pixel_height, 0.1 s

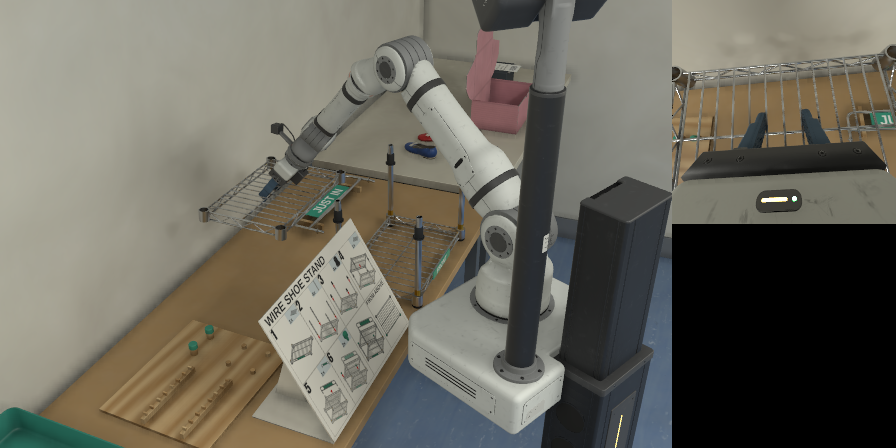R -202 956 1798, -60 77 23, 41 5 91, 51. Base. Camera 1196, -2 51 86, 100 3 0

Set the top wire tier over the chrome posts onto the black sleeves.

R280169286500500500490 B500500500
